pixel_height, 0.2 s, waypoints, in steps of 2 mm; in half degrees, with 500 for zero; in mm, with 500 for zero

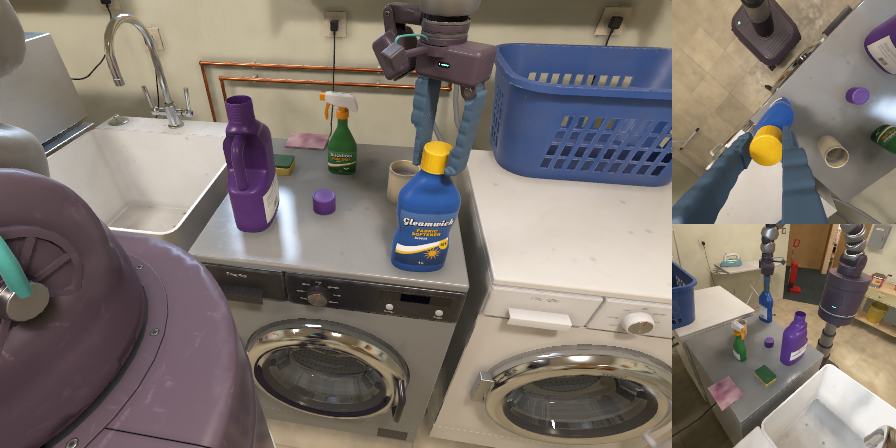R 149 306 546, 0 100 -1, -71 1 71, 48. Camera 1397, 0 64 77, 100 1 0

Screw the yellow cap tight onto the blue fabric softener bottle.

R424159541500517500490
